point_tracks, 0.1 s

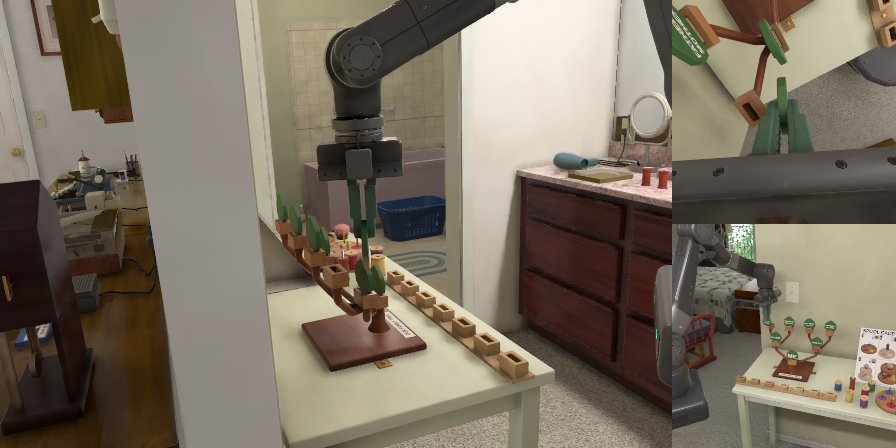R 40 6 746, 8 96 26, 99 -5 -10, 7. Base. Camera 448, -7 -96 -26
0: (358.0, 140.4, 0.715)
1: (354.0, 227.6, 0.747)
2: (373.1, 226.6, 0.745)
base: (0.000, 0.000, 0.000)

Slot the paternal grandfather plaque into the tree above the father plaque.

0: (334.9, 133.7, 0.701)
1: (334.0, 223.3, 0.730)
2: (348.2, 221.5, 0.734)
